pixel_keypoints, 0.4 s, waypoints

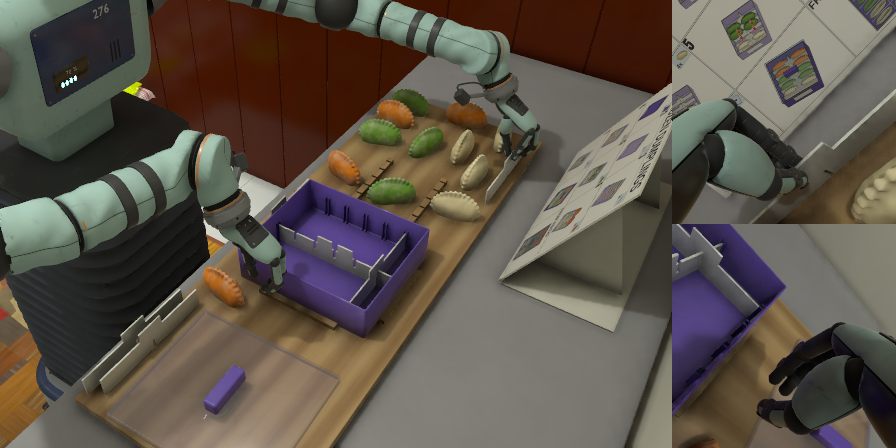R -108 78 989, -11 67 73, 82 48 -32, 15, tips 13 26 104, 18 53 105, 3 53 106. L 336 -134 1285, -1 73 68, -84 -37 39, 1, tips 13 -31 105, 18 -43 106, 3 -45 105. Base. Camera 842, 1 -73 -68

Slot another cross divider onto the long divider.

R357530464345596469366619471t500500500 L688313500671392499679395501t500492498i500503499m500503499 B500500500
